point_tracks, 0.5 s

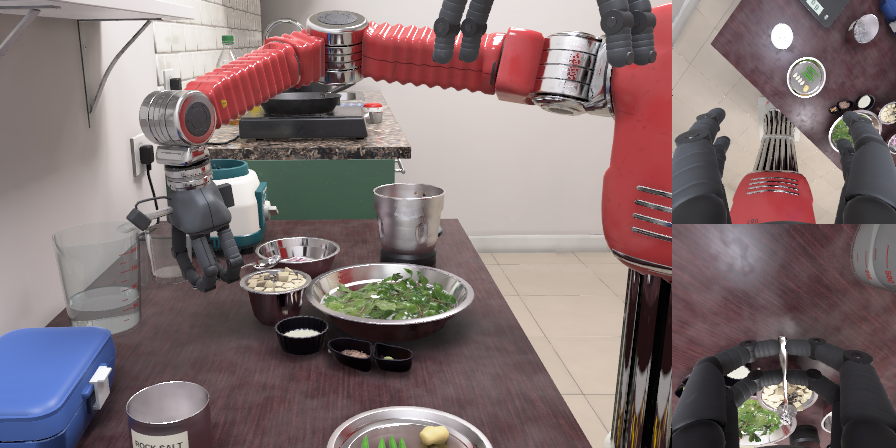R -173 85 931, 12 93 36, -58 -23 78, 4, tips 18 -11 130, 18 9 130, -18 9 130, -18 -9 130. L 153 -136 514, 2 96 27, -69 -18 70, 126, tips 18 74 147, 18 -74 147, -18 -74 147, -18 74 147. Camera 406, -1 -96 -26
0: (194.6, 203.1, 0.888)
1: (214.9, 286.4, 0.922)
2: (207.5, 281.2, 0.941)
3: (0.018, -0.011, 0.130)
4: (0.018, 0.009, 0.130)
5: (-0.018, 0.009, 0.130)
6: (-0.018, -0.009, 0.130)
10: (545.3, -126.1, 0.482)
11: (456.9, 46.2, 0.565)
12: (629.5, 45.7, 0.463)
13: (0.018, 0.074, 0.147)
14: (0.018, -0.074, 0.147)
15: (-0.018, -0.074, 0.147)
16: (-0.018, 0.074, 0.147)

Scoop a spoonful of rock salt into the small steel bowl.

0: (194.9, 203.4, 0.893)
1: (214.7, 285.5, 0.929)
2: (208.6, 281.1, 0.945)
3: (0.018, -0.006, 0.127)
4: (0.017, 0.002, 0.126)
5: (-0.019, 0.002, 0.125)
6: (-0.019, -0.001, 0.124)
10: (545.2, -126.0, 0.482)
11: (456.8, 46.4, 0.565)
12: (629.5, 45.8, 0.463)
